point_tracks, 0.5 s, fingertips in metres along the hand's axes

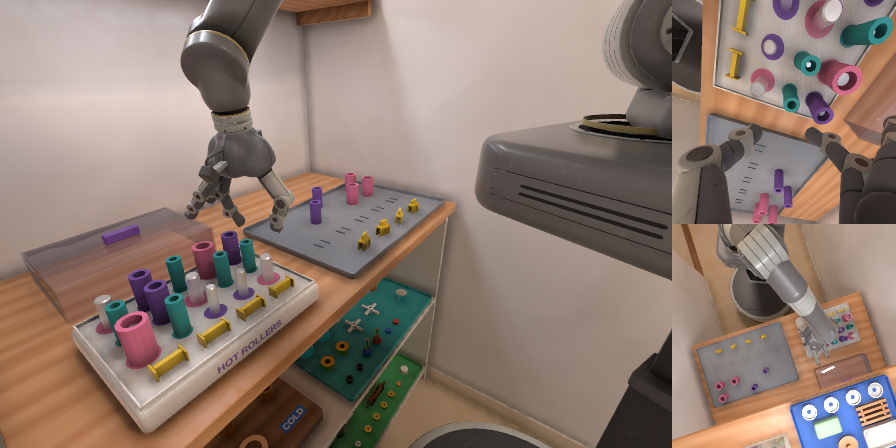R -152 -10 618, 6 82 57, -95 -14 29, 58, tips 0 -42 176, 30 124 157, 0 40 178, -30 124 157. Base. Camera 392, -2 -90 -43
0: (241.4, 159.3, 0.550)
1: (273.5, 220.4, 0.607)
2: (237.9, 215.0, 0.630)
3 thumb: (0.000, -0.042, 0.176)
4 index: (0.030, 0.124, 0.157)
5 middle: (0.000, 0.040, 0.178)
6 ring: (-0.030, 0.124, 0.157)
base: (0.000, 0.000, 0.000)

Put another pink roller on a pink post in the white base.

0: (283.2, 149.7, 0.659)
1: (307.4, 203.3, 0.710)
2: (278.4, 197.2, 0.744)
4 index: (0.030, 0.125, 0.157)
